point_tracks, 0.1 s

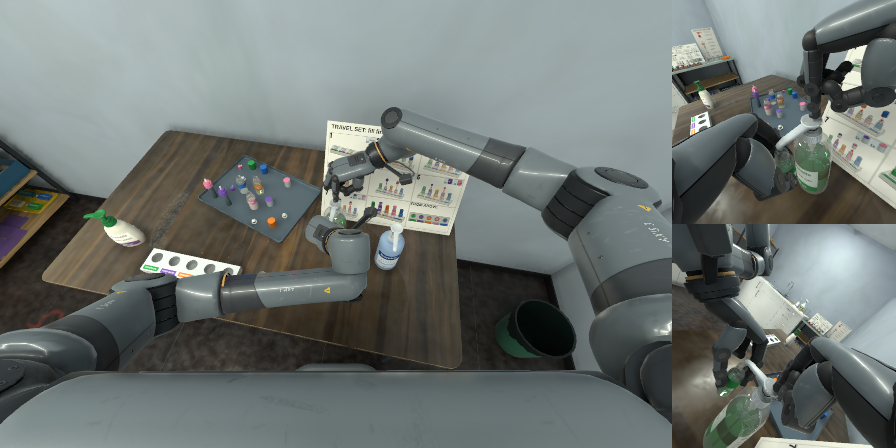R 1 -73 696, -31 56 76, -93 -3 -36, 0, tips 24 44 81, 23 47 124, 6 44 75, -13 40 67. L -14 19 711, 22 15 96, 86 43 -26, 21, tips 16 -27 124, 25 -63 125, 6 -66 124, -14 -43 56. Base. Head 0 57. Camera 728, 0 -55 -84
0: (351.5, 161.6, 0.604)
1: (338.8, 195.5, 0.699)
2: (331.7, 195.0, 0.692)
3: (0.024, 0.044, 0.081)
4: (0.023, 0.047, 0.124)
5: (0.006, 0.044, 0.075)
6: (-0.013, 0.040, 0.067)
10: (317.4, 223.1, 0.596)
11: (336.4, 233.2, 0.706)
12: (323.4, 226.6, 0.717)
13: (0.016, -0.027, 0.124)
14: (0.025, -0.063, 0.125)
15: (0.006, -0.066, 0.124)
16: (-0.014, -0.043, 0.056)
base: (0.000, 0.000, 0.000)
head: (-0.002, 0.994)

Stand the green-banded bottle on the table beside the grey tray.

0: (351.4, 160.2, 0.599)
1: (338.8, 194.5, 0.695)
2: (331.7, 194.0, 0.688)
4: (0.024, 0.047, 0.124)
6: (-0.013, 0.041, 0.067)
10: (317.4, 222.6, 0.597)
11: (333.9, 231.7, 0.709)
12: (325.7, 227.5, 0.716)
13: (0.019, -0.048, 0.117)
14: (0.024, -0.051, 0.121)
15: (0.006, -0.056, 0.121)
16: (-0.013, -0.043, 0.056)
